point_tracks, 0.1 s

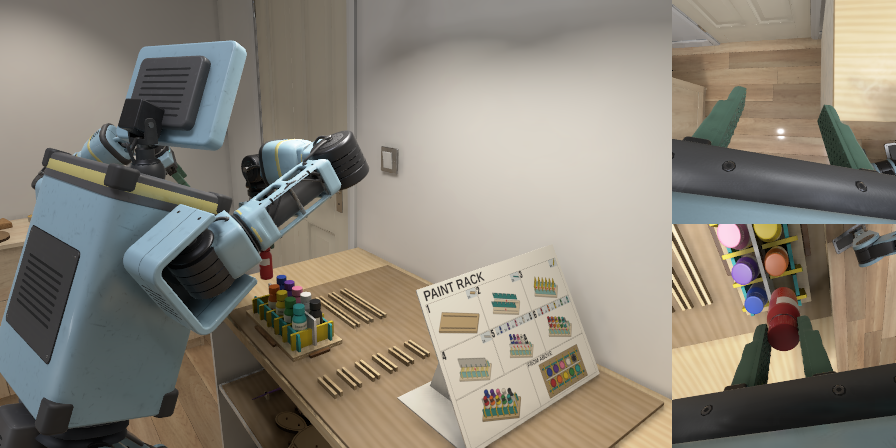R -190 56 1234, 1 95 30, -83 18 -52, 27. L -485 -139 1482, 39 64 66, 38 54 -75, 70. Base. Camera 651, -1 -95 -30
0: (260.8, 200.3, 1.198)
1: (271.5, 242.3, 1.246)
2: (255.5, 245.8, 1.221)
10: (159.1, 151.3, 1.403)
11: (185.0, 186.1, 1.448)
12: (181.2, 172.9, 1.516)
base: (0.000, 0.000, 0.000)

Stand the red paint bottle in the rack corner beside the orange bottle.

0: (260.4, 211.5, 1.207)
1: (266.5, 253.8, 1.248)
2: (259.7, 255.3, 1.238)
10: (159.1, 151.4, 1.403)
11: (185.0, 186.2, 1.448)
12: (181.2, 172.9, 1.516)
